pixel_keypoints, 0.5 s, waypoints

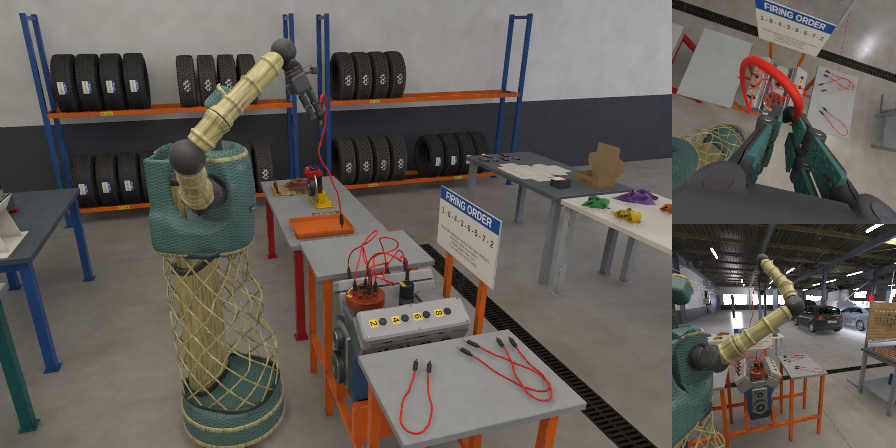R -75 -400 1756, 44 79 43, 26 35 -90, 15. Base. Camera 1128, -1 -93 -37

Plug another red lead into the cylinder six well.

R462287501477331497479332504 B500500317
